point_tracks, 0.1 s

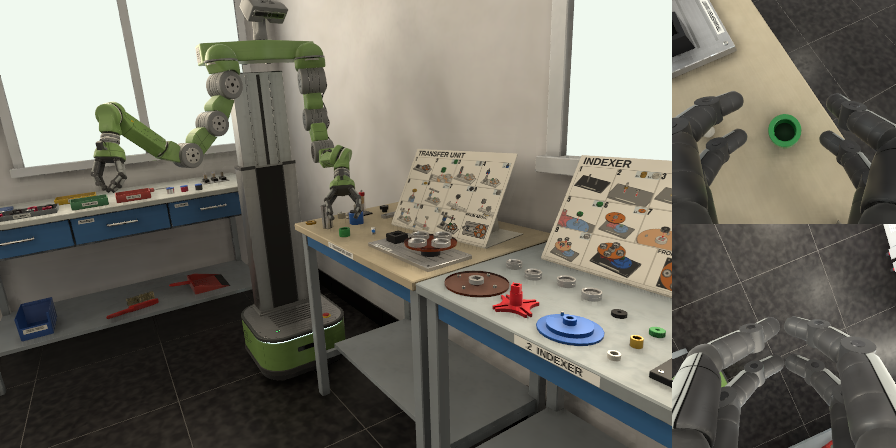R -758 -121 1485, 2 99 -10, -99 1 -11, 3, tips 18 -11 146, 18 8 146, -18 8 146, -18 -8 146. L 27 -38 1568, 3 87 -50, -100 7 6, 68, tips 18 42 147, 18 -42 147, -18 -42 147, -18 42 147. Base. Camera 455, -8 -96 -26
0: (108.9, 151.5, 1.497)
1: (111.5, 186.6, 1.486)
2: (104.3, 186.7, 1.484)
3: (0.018, -0.011, 0.146)
4: (0.018, 0.008, 0.146)
5: (-0.018, 0.008, 0.146)
6: (-0.018, -0.008, 0.146)
10: (341.3, 184.3, 1.627)
11: (330.2, 213.2, 1.570)
12: (355.1, 211.4, 1.565)
13: (0.018, 0.042, 0.147)
14: (0.018, -0.042, 0.147)
15: (-0.018, -0.042, 0.147)
16: (-0.018, 0.042, 0.147)
base: (0.000, 0.000, 0.000)

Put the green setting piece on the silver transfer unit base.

0: (108.9, 151.5, 1.497)
1: (111.7, 186.7, 1.486)
2: (104.1, 186.7, 1.483)
3: (0.018, -0.010, 0.146)
4: (0.018, 0.010, 0.146)
5: (-0.018, 0.010, 0.146)
6: (-0.018, -0.010, 0.147)
10: (341.4, 191.2, 1.620)
11: (330.2, 220.5, 1.563)
12: (355.4, 218.7, 1.558)
